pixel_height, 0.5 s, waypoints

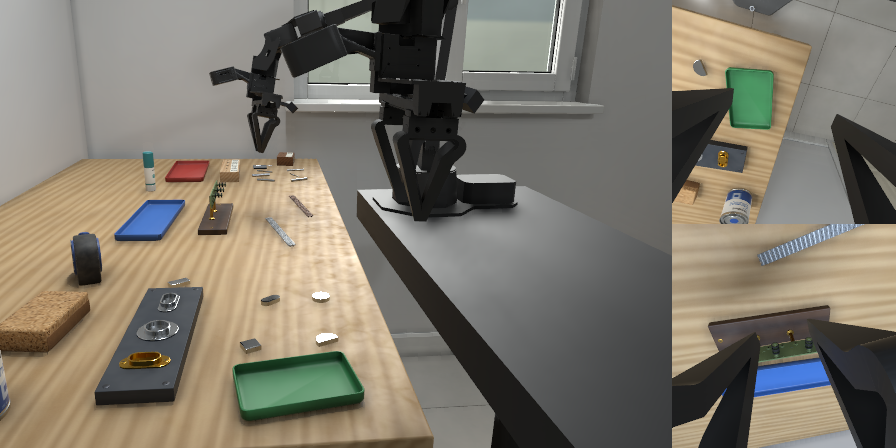R -151 182 1101, -16 98 -15, 28 -10 -96, 33. L 66 122 474, -2 100 -3, 11 -2 -99, 66. Camera 338, 1 30 95, 100 -2 0

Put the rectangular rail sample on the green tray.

R229191102496486514501 L407197216500500500500
